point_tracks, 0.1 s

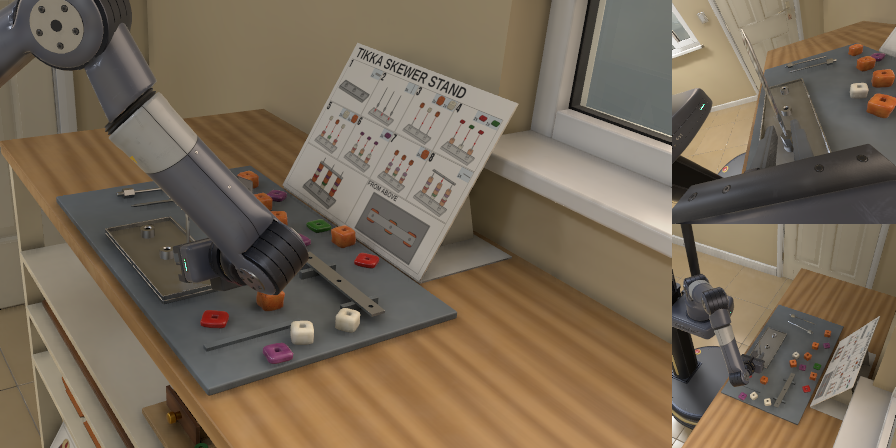R -202 40 1131, -56 0 83, 81 -21 55, 22. Base. Camera 585, 6 -91 -42
0: (229.5, 254.0, 1.032)
1: (176.4, 255.0, 1.120)
2: (203.5, 248.1, 1.143)
base: (0.000, 0.000, 0.000)

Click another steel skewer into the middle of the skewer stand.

0: (231.4, 252.7, 1.028)
1: (177.9, 253.7, 1.115)
2: (205.1, 246.8, 1.138)
